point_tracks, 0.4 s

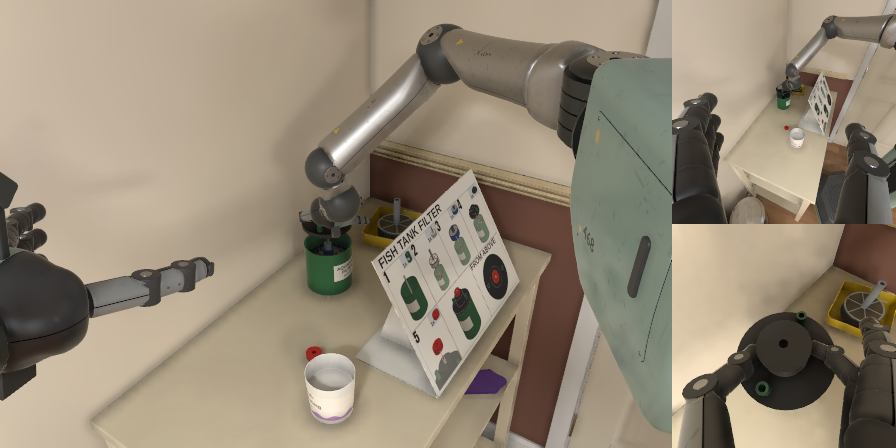R -20 -19 1321, -12 10 99, 98 -12 13, 47, tips 0 -32 144, 23 81 144, 0 32 147, -23 89 140. L -186 26 484, 21 -27 94, 97 16 -17, 126, tips 0 76 145, 23 -74 147, 0 -74 147, -23 -74 147. Base. Camera 1713, -3 -84 -54
0: (332.1, 208.1, 1.202)
1: (311.4, 216.4, 1.317)
2: (340.6, 212.8, 1.325)
3: (0.000, -0.032, 0.144)
4: (0.023, 0.081, 0.144)
5: (0.000, 0.032, 0.147)
6: (-0.023, 0.089, 0.140)
10: (0.8, 315.6, 0.371)
11: (191.8, 269.8, 0.471)
12: (30.4, 239.8, 0.496)
13: (0.000, 0.076, 0.145)
14: (0.023, -0.074, 0.147)
15: (0.000, -0.074, 0.147)
16: (-0.023, -0.074, 0.147)
base: (0.000, 0.000, 0.000)

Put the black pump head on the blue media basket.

0: (332.4, 209.6, 1.203)
1: (314.8, 217.3, 1.319)
2: (337.7, 214.6, 1.325)
3: (0.000, -0.009, 0.138)
5: (0.000, -0.001, 0.135)
10: (0.6, 316.1, 0.371)
11: (191.7, 270.2, 0.471)
12: (30.2, 240.0, 0.496)
